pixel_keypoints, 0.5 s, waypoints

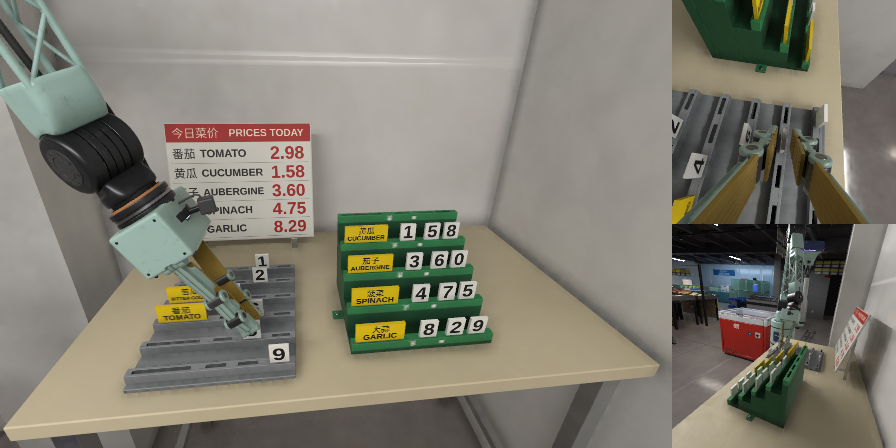R -160 164 585, 49 77 41, 12 41 -90, 22. Base. Camera 456, 1 -91 -41

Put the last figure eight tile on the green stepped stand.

R366572506411631505408655505 B500500500
